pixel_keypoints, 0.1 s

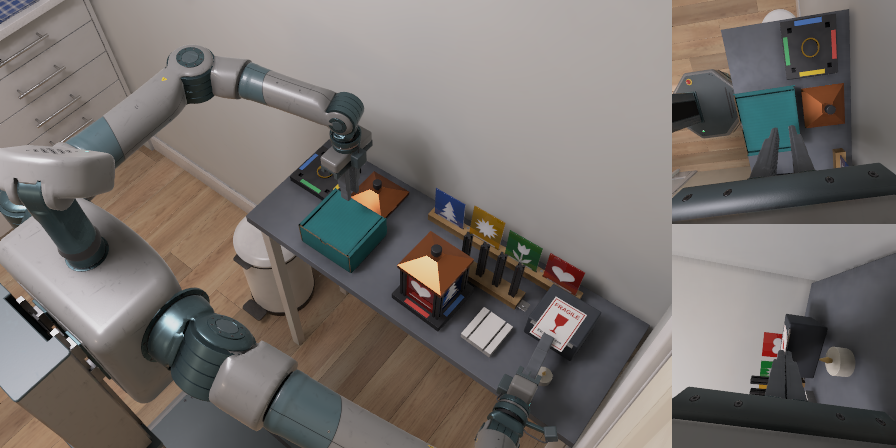R 452 253 1412, 54 -67 52, 3 63 78, 0. L 34 -80 1587, 7 59 81, 64 -65 42, 19. Base. Camera 1405, -7 -58 -81

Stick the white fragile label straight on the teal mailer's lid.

R684742485706672488705677484 L510400500516446497510453502 B500500500
